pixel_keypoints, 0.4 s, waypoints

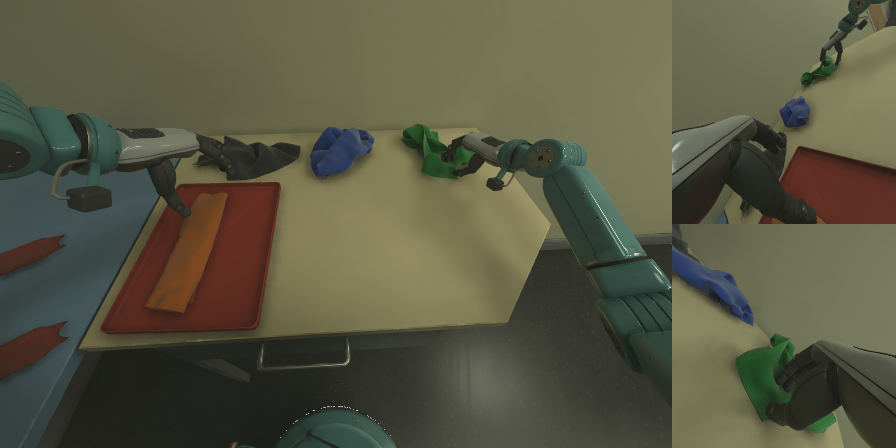R 306 -152 638, -15 27 95, -34 -92 21, 26, tips 15 28 124, 21 69 125, 4 69 125. L -216 -60 409, 9 49 86, -50 77 -39, 84, tips 15 3 124, 21 -96 125, 4 -97 125. Base. Head 0 52. Camera 1226, 0 -62 -78

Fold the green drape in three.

R649372492628440466613413493t500483501i500500500m500501500 L319356502346481499392411503t500500500i500499500m500500500 B500500500 E500500
